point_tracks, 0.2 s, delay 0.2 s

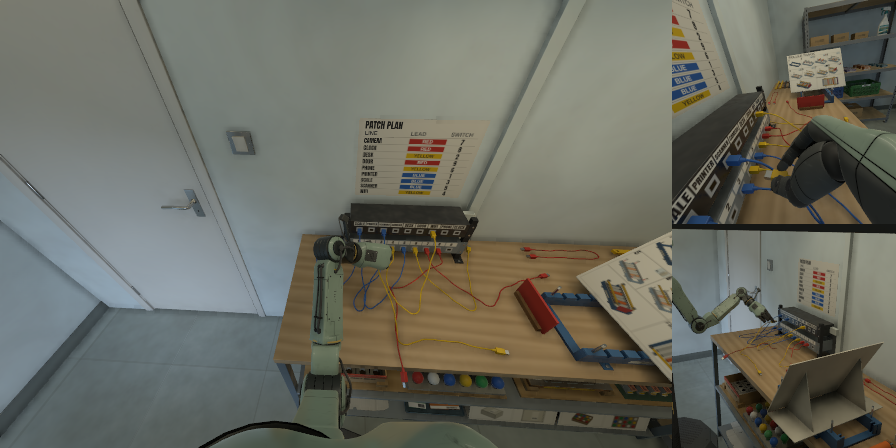R 150 98 835, 20 11 97, 96 18 -22, 1, tips 21 42 148, 22 70 150, 8 54 76, -14 52 67. Base. Head -43 41. Camera 782, 0 -75 -66
0: (376.0, 250.3, 0.719)
1: (374.1, 249.7, 0.838)
2: (379.9, 250.9, 0.833)
3: (0.021, 0.042, 0.148)
4: (0.022, 0.070, 0.150)
5: (0.008, 0.054, 0.076)
6: (-0.014, 0.052, 0.067)
base: (0.000, 0.000, 0.000)
head: (-0.744, 0.722)

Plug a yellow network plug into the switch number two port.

0: (377.4, 250.4, 0.792)
1: (372.4, 249.8, 0.912)
2: (377.6, 250.4, 0.910)
3: (0.024, 0.077, 0.133)
4: (0.028, 0.036, 0.133)
5: (0.008, 0.053, 0.075)
head: (-0.742, 0.722)
